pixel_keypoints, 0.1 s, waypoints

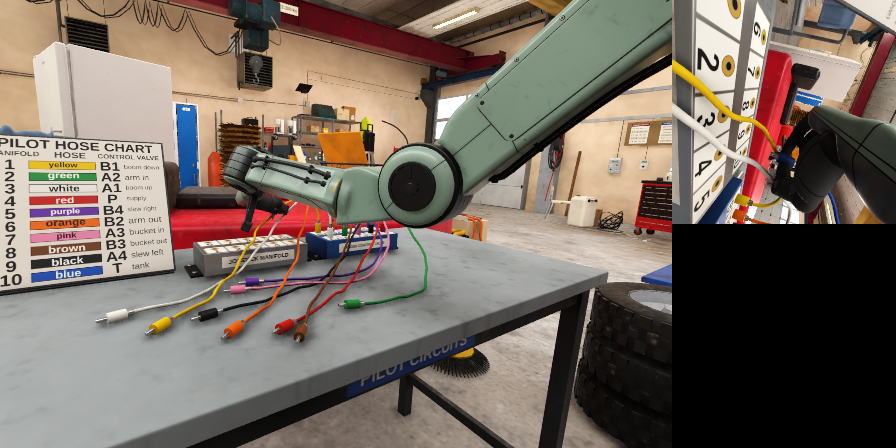R -152 -37 871, 51 29 81, -80 -18 57, 2, tips 22 39 128, 25 66 131, 8 54 75, -14 52 67. Camera 1100, 4 -98 -18

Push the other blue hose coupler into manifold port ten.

R414473531448493532444492527t503522489i504478486m500500500r500500500
